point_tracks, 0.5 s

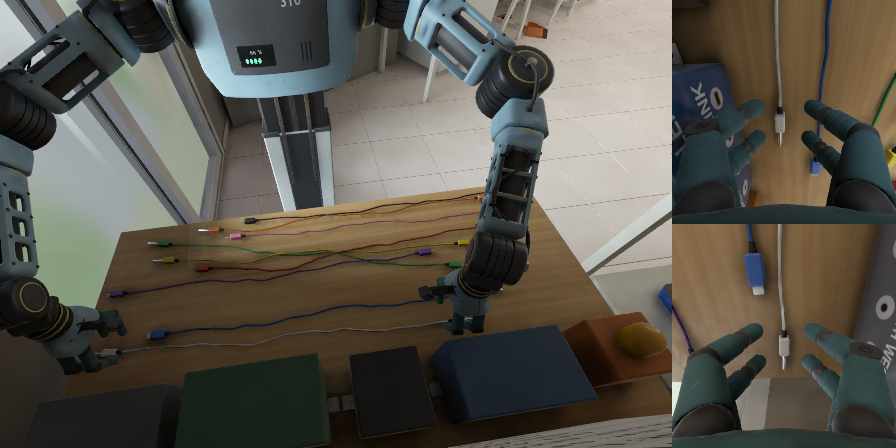R -457 243 610, 3 59 81, 8 81 -59, 38, tips 19 -27 131, 19 27 131, -19 27 131, -19 -27 131. L 239 178 625, 4 58 81, -8 -81 58, 38, tips 18 27 131, 19 -27 131, -19 -27 131, -19 27 131. Base. Camera 674, -4 -59 -81
0: (60.5, 326.2, 0.513)
1: (111.4, 330.2, 0.627)
2: (100.8, 360.6, 0.593)
3: (0.019, -0.027, 0.131)
4: (0.019, 0.027, 0.131)
5: (-0.019, 0.027, 0.131)
6: (-0.019, -0.027, 0.131)
10: (470.9, 285.5, 0.528)
11: (447.7, 296.6, 0.642)
12: (456.4, 324.1, 0.608)
13: (0.018, 0.027, 0.131)
14: (0.019, -0.027, 0.131)
15: (-0.019, -0.027, 0.131)
16: (-0.019, 0.027, 0.131)
base: (0.000, 0.000, 0.000)

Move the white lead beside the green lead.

0: (68.5, 329.4, 0.526)
1: (116.2, 334.8, 0.638)
2: (107.6, 360.3, 0.609)
3: (0.019, -0.023, 0.131)
4: (0.019, 0.022, 0.131)
5: (-0.019, 0.023, 0.131)
6: (-0.019, -0.023, 0.131)
10: (468.7, 291.4, 0.540)
11: (447.0, 303.6, 0.651)
12: (454.3, 326.8, 0.622)
13: (0.018, 0.023, 0.131)
14: (0.019, -0.022, 0.131)
15: (-0.019, -0.022, 0.131)
16: (-0.019, 0.022, 0.131)
